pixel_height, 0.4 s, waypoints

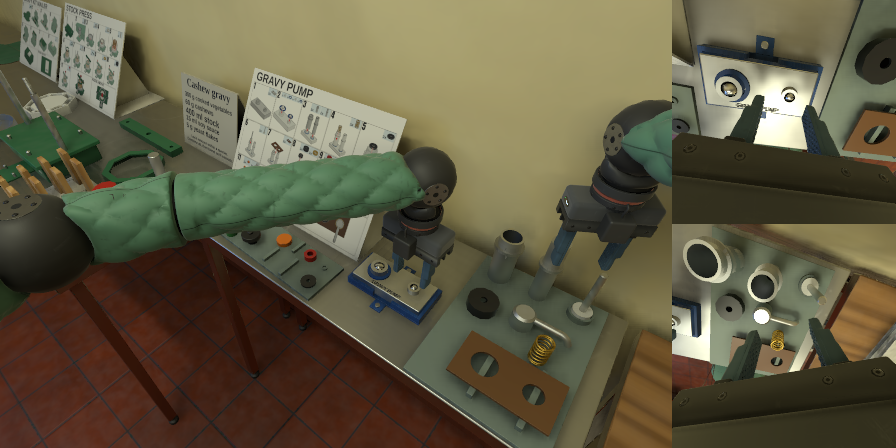R 359 470 422, 0 100 0, 99 0 -17, 58. L 118 560 477, 0 100 0, 72 0 -69, 47. Base. Camera 637, -2 68 74, 100 3 0

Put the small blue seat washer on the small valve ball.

R580257167 L365244093500508500500 B500500500
